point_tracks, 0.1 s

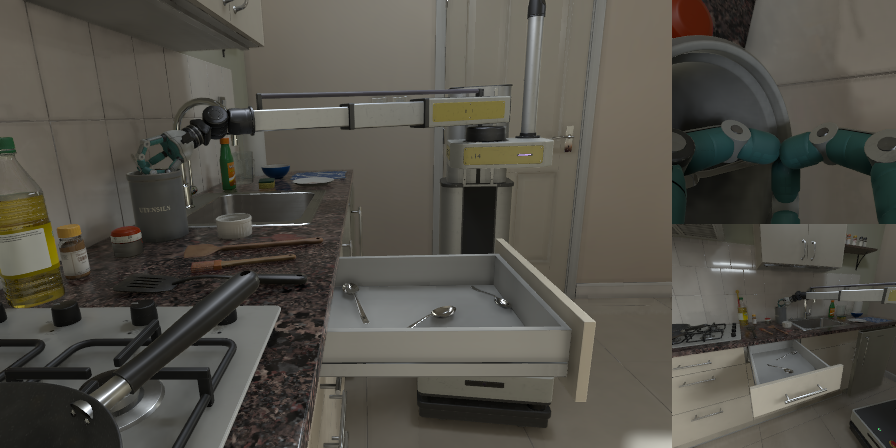R -488 -138 1043, -61 59 -53, -75 -65 13, 3, tips 0 -12 133, 6 3 131, -9 6 133. Camera 1198, -4 -97 -25
0: (177.8, 144.0, 1.107)
1: (142.2, 170.7, 1.042)
2: (135.8, 164.8, 1.045)
3: (0.000, -0.012, 0.133)
4: (0.006, 0.003, 0.131)
5: (-0.009, 0.006, 0.133)

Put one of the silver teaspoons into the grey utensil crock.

0: (177.8, 143.9, 1.107)
1: (142.9, 171.2, 1.041)
2: (135.2, 164.1, 1.045)
3: (0.000, -0.015, 0.133)
4: (0.009, 0.005, 0.131)
5: (-0.012, 0.008, 0.133)
